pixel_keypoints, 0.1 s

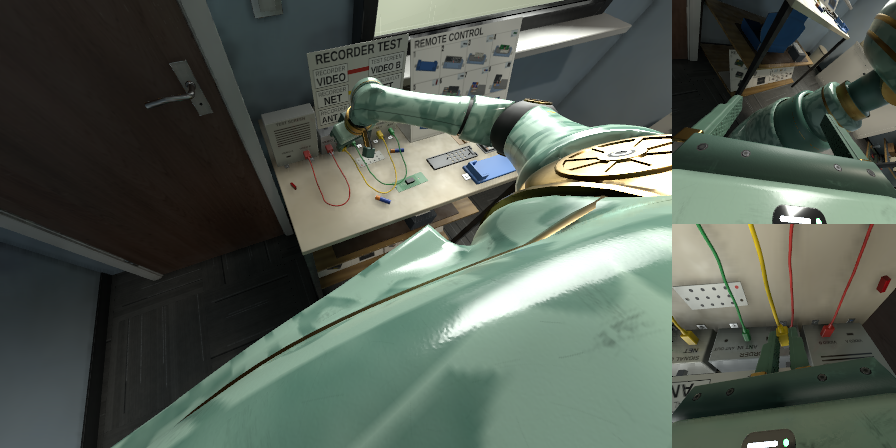R 21 -241 690, -25 13 96, -81 51 -28, 14. L -264 424 470, 58 -44 69, 81 18 -56, 110. Base. Camera 1388, 0 -48 -88

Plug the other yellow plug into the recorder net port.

R518360568511386556505389564 L308885500 B500500500
